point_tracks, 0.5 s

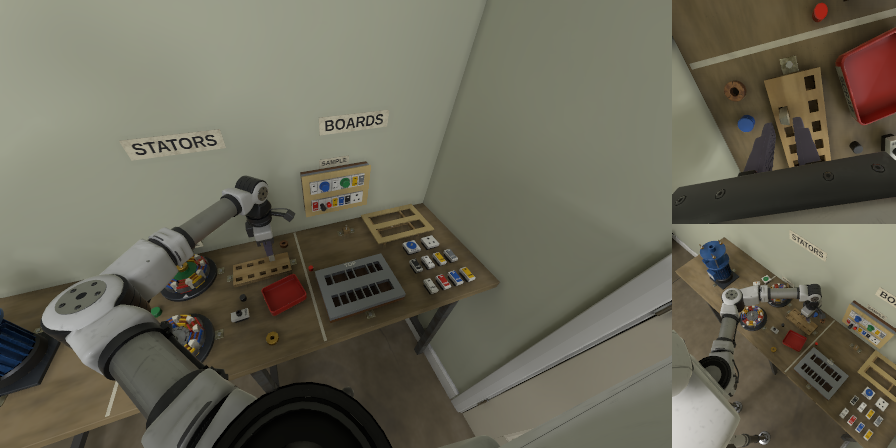R -215 78 755, 0 74 68, 31 64 -70, 24. Base. Camera 641, 0 -73 -68
0: (259.8, 219.4, 0.673)
1: (267.1, 242.6, 0.770)
2: (268.7, 252.3, 0.739)
base: (0.000, 0.000, 0.000)

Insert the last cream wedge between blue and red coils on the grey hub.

0: (261.4, 224.8, 0.688)
1: (268.4, 246.8, 0.784)
2: (270.0, 256.6, 0.754)
